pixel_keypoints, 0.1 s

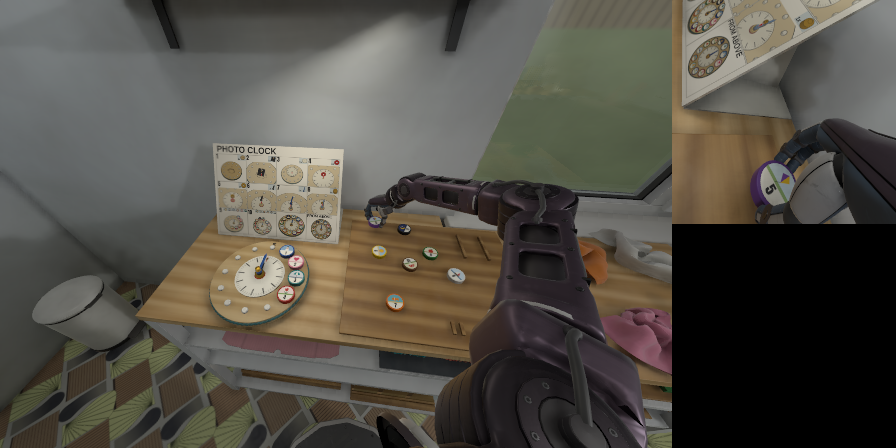R 130 -12 744, 0 74 67, -60 -54 59, 39, tips 13 13 104, 20 64 105, 5 64 105, -8 35 48, -18 34 44. Base. Camera 556, 0 -74 -67

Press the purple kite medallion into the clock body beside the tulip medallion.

R540457454540508464531497454t501522495i499490498m500488496r500500500l500500500 B500500500
